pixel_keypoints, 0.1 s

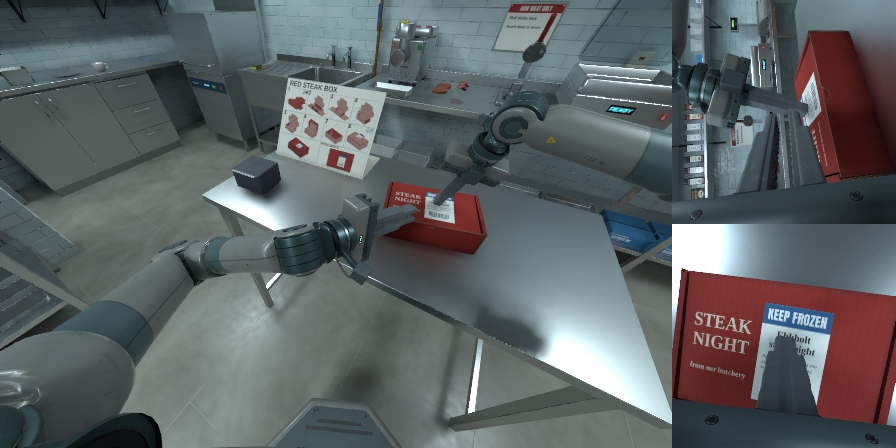R 287 -68 624, -15 47 87, 94 35 -3, 0. L 159 -23 492, 84 -25 48, -6 83 55, 12. Base. Head 4 45. Camera 488, 0 -71 -71

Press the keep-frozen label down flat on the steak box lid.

R629417493598460494605463494 L528504500569492500572474500 B500500500
